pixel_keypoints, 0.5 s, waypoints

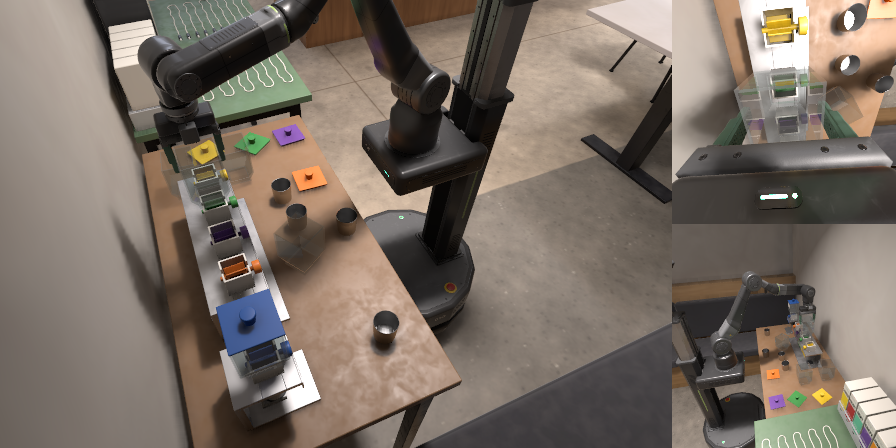R -296 -138 914, 2 65 76, 92 -30 24, 88. Base. Camera 912, -1 -65 -76

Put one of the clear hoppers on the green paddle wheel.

R349341511343419512386401509 B500500500
